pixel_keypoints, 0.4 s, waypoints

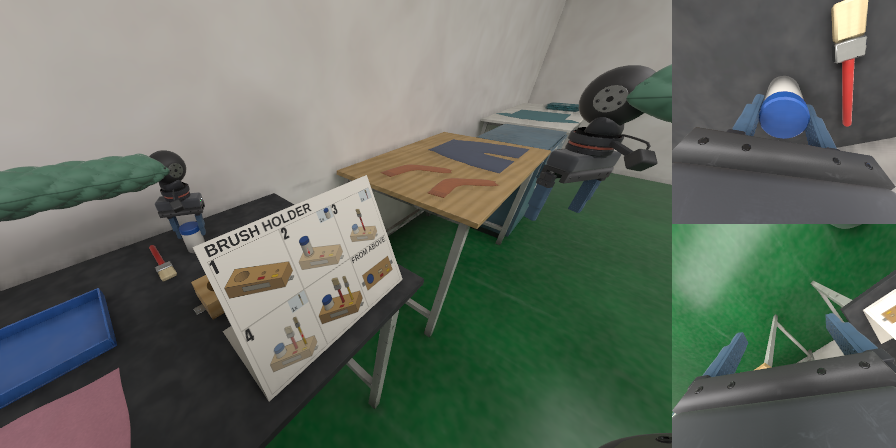R 453 -30 516, 0 84 54, -96 14 -22, 110. L -447 26 772, 0 84 54, -96 14 -23, 55. Base. Camera 507, 0 -84 -55

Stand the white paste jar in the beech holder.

R748391500740471500692483500 L335433452338492458362487456 B500500500
